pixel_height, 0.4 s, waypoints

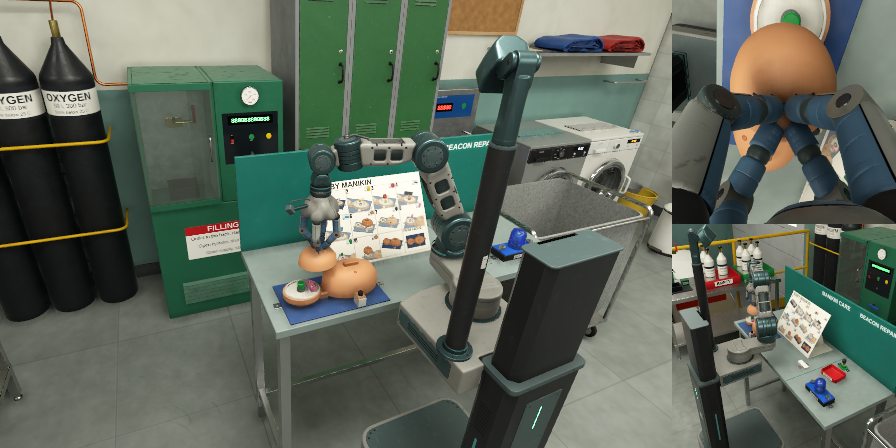R -19 641 1068, 1 100 0, 19 0 98, 9, tips 0 -14 157, 14 0 157, 0 14 157, -14 0 157. Base. Camera 836, 2 47 88, 100 -5 0

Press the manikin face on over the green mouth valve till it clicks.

R304264129500522502491t500519488i471500481m500471480r529500481 B500500500
